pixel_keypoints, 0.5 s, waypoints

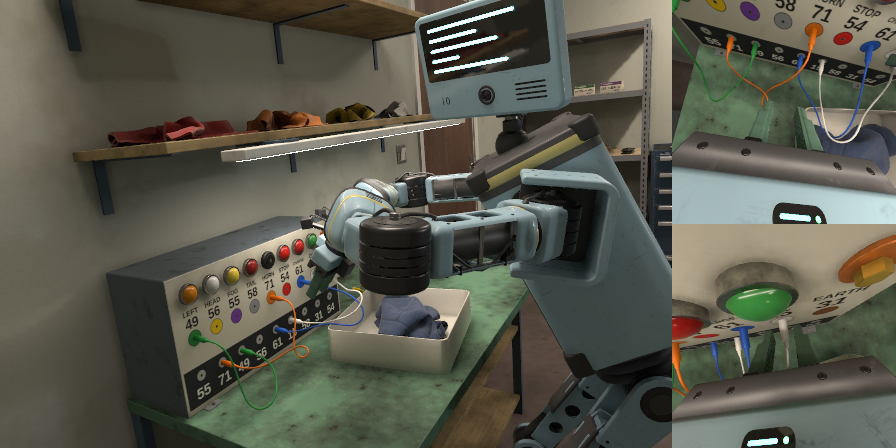R -40 126 1310, -37 80 47, 55 -22 81, 27. L -41 143 1051, -39 78 49, 55 -23 80, 30. Base. Camera 560, -10 -97 -20

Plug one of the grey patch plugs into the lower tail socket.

R522497521500556503504548507 L502534500 B500500500
